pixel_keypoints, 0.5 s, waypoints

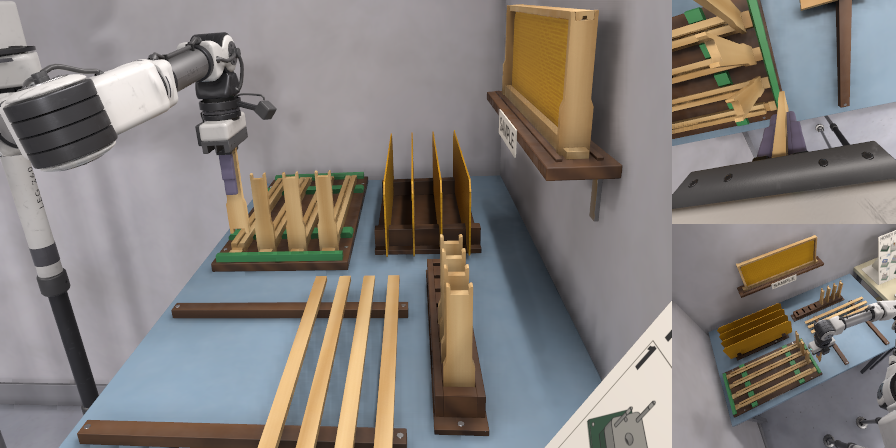R -182 -67 996, 8 93 36, -12 37 -92, 9. Base. Camera 458, -7 -93 -36

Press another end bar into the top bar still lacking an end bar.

R380346554392438548388444557
